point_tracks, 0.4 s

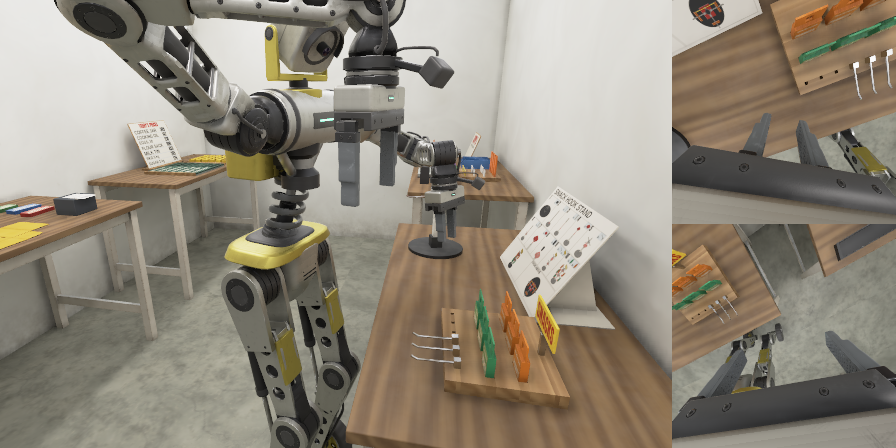R 44 -50 510, 1 95 31, -46 28 -84, 110. L 286 28 1025, 11 97 21, -73 22 -65, 36. Base. Camera 1277, -1 -95 -31
0: (371.1, 85.5, 0.473)
1: (387.5, 175.4, 0.564)
2: (347.4, 195.6, 0.455)
10: (443.5, 188.0, 1.000)
11: (439.9, 236.7, 1.006)
12: (451.8, 231.5, 1.043)
base: (0.000, 0.000, 0.000)

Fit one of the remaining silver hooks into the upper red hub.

0: (371.1, 85.6, 0.472)
1: (387.4, 175.5, 0.564)
2: (347.4, 195.7, 0.455)
10: (442.7, 215.5, 0.932)
11: (443.7, 267.8, 0.936)
12: (451.0, 259.6, 0.981)
